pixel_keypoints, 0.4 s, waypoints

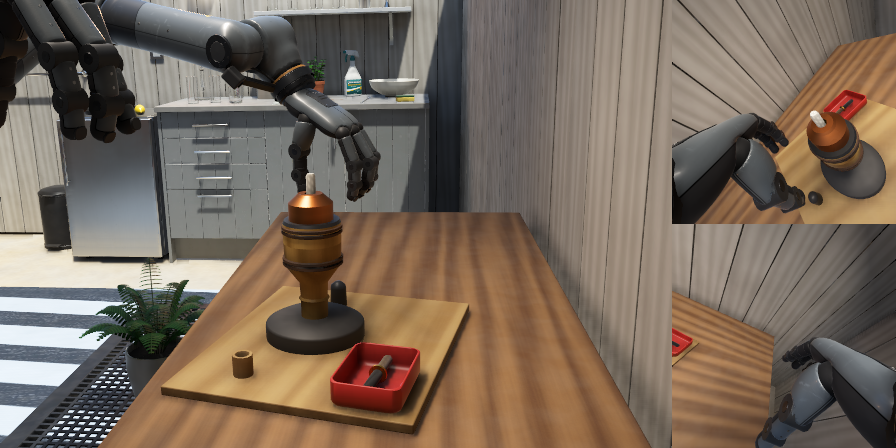R -198 -76 498, 3 97 25, 89 10 -45, 96, tips 17 -13 122, 29 106 123, 6 107 125, -18 107 121. L -9 -52 995, 3 97 25, -89 -9 45, 65, tips 17 -6 124, 27 -87 125, 6 -88 124, -16 -87 121. Base. Camera 398, -2 -97 -25

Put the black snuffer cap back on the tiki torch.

R192101500160332500277338500t500500500 L499439558472557548530562565t500500500i500500500m500500500r500500500 B500500500
